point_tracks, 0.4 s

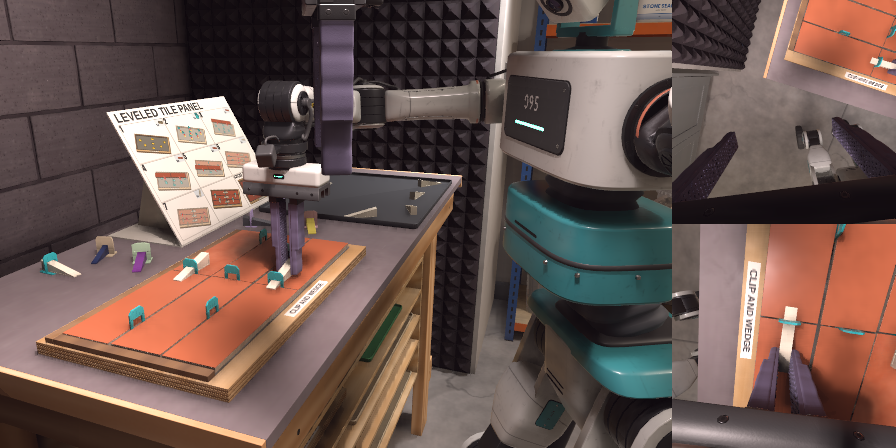R -76 66 870, 1 95 30, -93 -10 35, 14. L -5 -73 503, 0 95 31, -8 -31 95, 128. Base. Camera 1277, -1 -95 -31
0: (285.6, 192.2, 0.833)
1: (297.6, 265.2, 0.864)
2: (278.8, 262.5, 0.876)
10: (328.8, 7.9, 0.466)
11: (325.1, 133.6, 0.573)
12: (336.0, 160.4, 0.433)
base: (0.000, 0.000, 0.000)

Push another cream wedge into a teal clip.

0: (282.8, 194.3, 0.826)
1: (291.1, 267.3, 0.859)
2: (279.9, 265.7, 0.865)
10: (328.7, 7.9, 0.466)
11: (325.1, 133.6, 0.573)
12: (335.9, 160.5, 0.433)
